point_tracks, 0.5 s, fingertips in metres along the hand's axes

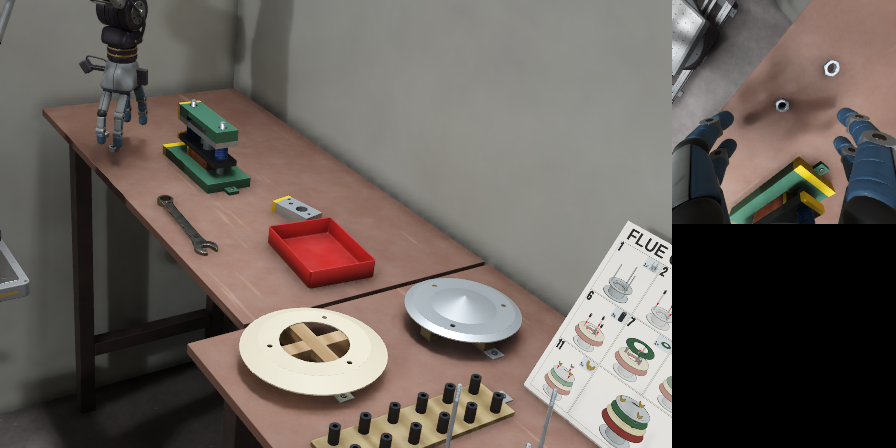R -447 -201 1920, -10 89 45, 18 -43 89, 116, tips 18 -64 147, 18 68 147, -18 69 147, -18 -67 147. Camera 1650, 10 -89 -45
0: (121.3, 72.0, 1.866)
1: (108.4, 138.3, 1.860)
2: (133.7, 116.6, 1.980)
3 thumb: (0.018, -0.064, 0.147)
4 index: (0.018, 0.068, 0.147)
5 middle: (-0.018, 0.069, 0.147)
6 ring: (-0.018, -0.067, 0.147)

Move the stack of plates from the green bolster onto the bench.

0: (141.2, 30.9, 1.815)
1: (122.9, 94.8, 1.827)
2: (157.8, 82.8, 1.912)
3 thumb: (0.018, -0.053, 0.147)
4 index: (0.018, 0.047, 0.147)
5 middle: (-0.018, 0.048, 0.147)
6 ring: (-0.018, -0.047, 0.147)
